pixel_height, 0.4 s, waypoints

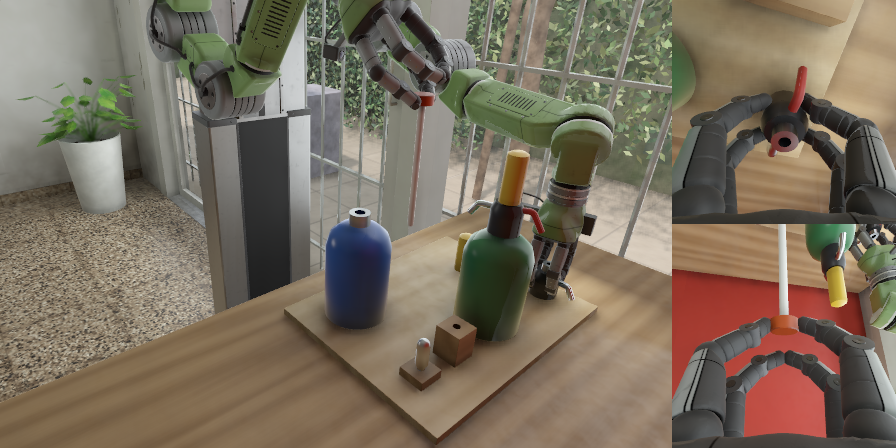R 113 97 572, 60 68 -43, 59 -1 81, 21, tips 18 -18 147, 18 19 146, -18 6 142, -18 -6 142. L 370 436 684, 0 100 0, 62 0 79, 23, tips 19 19 145, 18 -19 145, -18 -21 145, -18 21 145. Base. Camera 478, 1 44 90, 100 -2 0

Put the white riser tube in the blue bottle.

R375066394501499501485t500516494i500478491m500492496r500508496 L544278041500500500485t499478490i500531485m500533484r500468485 B500500500
